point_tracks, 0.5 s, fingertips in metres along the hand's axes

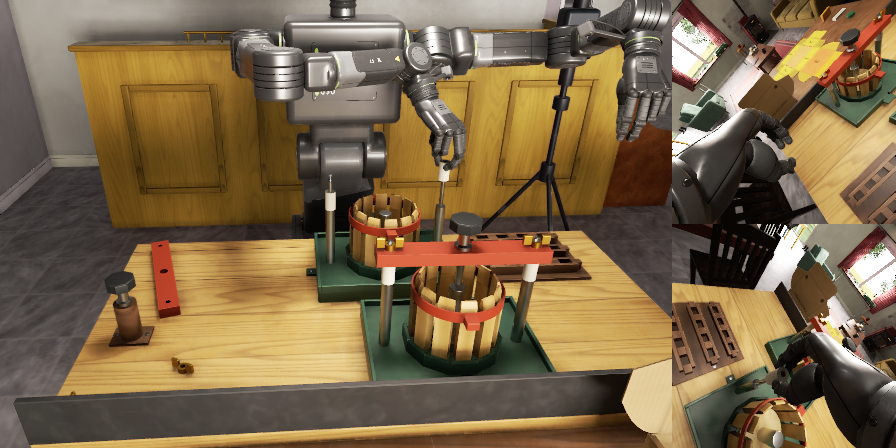R 236 -134 1137, 0 90 44, 63 34 -70, 15, tips 16 31 124, 24 61 125, 6 61 125, -11 43 56, -22 42 51. L 547 -177 995, -1 89 46, 19 -45 87, 19, tips 15 -29 125, 24 -64 126, 7 -64 126, -10 -40 66, -21 -39 60. Base. Camera 674, 0 -89 -46
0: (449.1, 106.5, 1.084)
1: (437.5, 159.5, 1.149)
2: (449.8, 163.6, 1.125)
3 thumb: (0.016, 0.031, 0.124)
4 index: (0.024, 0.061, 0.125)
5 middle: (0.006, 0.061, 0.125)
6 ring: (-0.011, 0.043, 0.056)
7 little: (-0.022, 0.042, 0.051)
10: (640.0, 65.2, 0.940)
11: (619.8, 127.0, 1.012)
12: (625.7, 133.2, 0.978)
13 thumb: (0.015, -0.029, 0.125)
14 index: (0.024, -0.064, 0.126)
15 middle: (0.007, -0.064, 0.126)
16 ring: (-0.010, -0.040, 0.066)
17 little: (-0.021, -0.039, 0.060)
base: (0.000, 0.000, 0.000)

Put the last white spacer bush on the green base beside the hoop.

0: (446.4, 132.8, 1.110)
1: (437.7, 184.0, 1.170)
2: (444.6, 186.7, 1.156)
3 thumb: (0.018, 0.047, 0.119)
4 index: (0.023, 0.053, 0.122)
5 middle: (0.005, 0.053, 0.121)
6 ring: (-0.010, 0.043, 0.056)
10: (640.0, 65.3, 0.940)
11: (619.8, 127.0, 1.012)
12: (625.8, 133.2, 0.978)
